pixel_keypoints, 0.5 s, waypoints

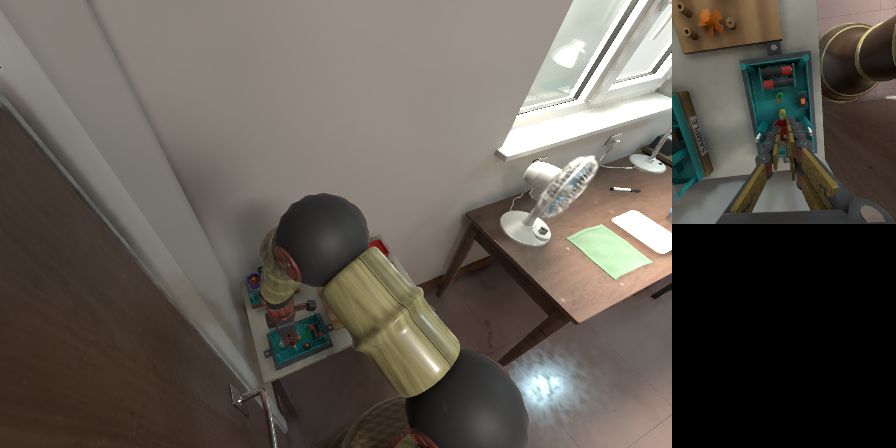R -145 352 918, 0 67 74, 32 70 -64, 9. Camera 977, 0 -67 -74

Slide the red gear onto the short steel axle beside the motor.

R448643501452658505454676497
